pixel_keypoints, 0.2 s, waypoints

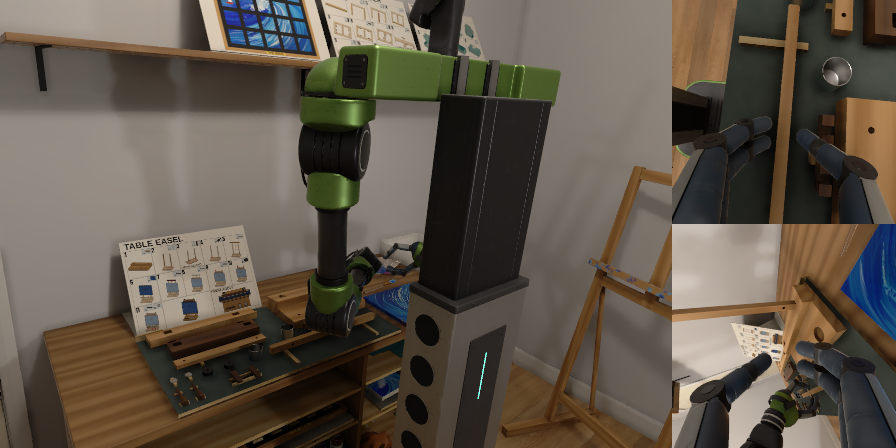R 185 135 1583, -92 27 28, 31 94 13, 26, tips 0 -22 145, 12 21 146, -12 21 146. L -39 303 1406, -38 92 2, -61 -27 75, 27, tips 0 22 146, 12 -21 147, -12 -21 146. Base. Camera 773, 6 -95 -29

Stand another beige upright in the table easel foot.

R585543500550545500554567500t500500500i500500500m500500500 L501605507483653504490661509t500500499i500501499m500500500
